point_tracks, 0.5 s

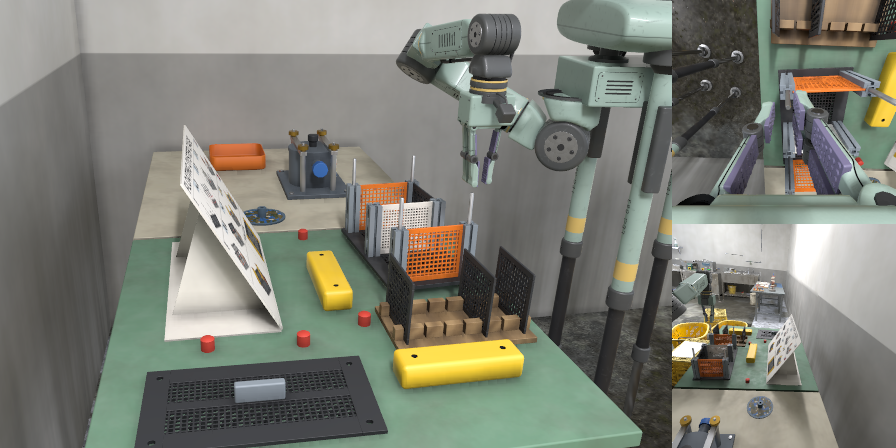R 262 -92 1167, -2 93 36, -97 7 -23, 20. Base. Camera 549, 2 -94 -35
0: (485.0, 107.6, 1.124)
1: (488.0, 172.5, 1.172)
2: (467.9, 173.5, 1.162)
base: (0.000, 0.000, 0.000)

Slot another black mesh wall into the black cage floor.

0: (518.0, 148.5, 1.040)
1: (519.8, 217.0, 1.086)
2: (498.1, 218.2, 1.078)
